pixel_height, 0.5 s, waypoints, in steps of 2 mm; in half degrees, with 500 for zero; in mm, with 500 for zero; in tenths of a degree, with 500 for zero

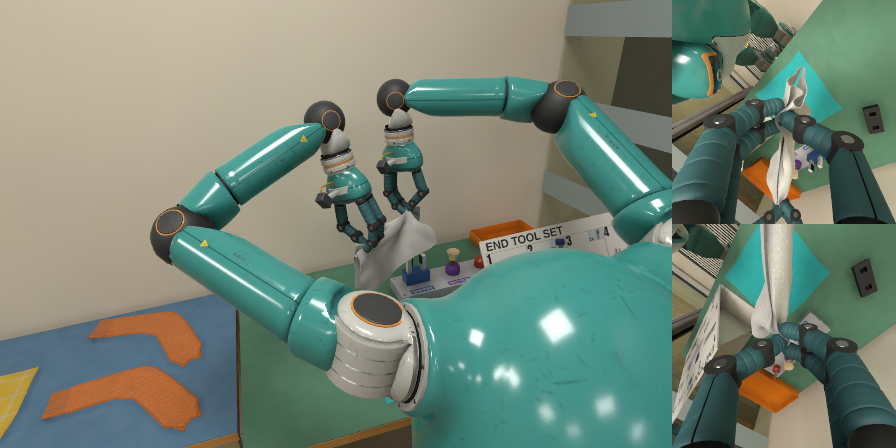R 118 383 795, 7 100 -6, -81 9 58, 0, tips 0 -5 142, 12 4 145, -12 5 145. L 18 380 651, 23 96 -17, -77 29 57, 0, tips 0 4 141, 12 -8 145, -12 -8 145. Base. Camera 1535, -5 46 89, 99 10 0

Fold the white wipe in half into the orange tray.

R412197585499493499500t500516491i500484491m500484492 L377232586498493497500t500484491i500515493m500516492 B500500500
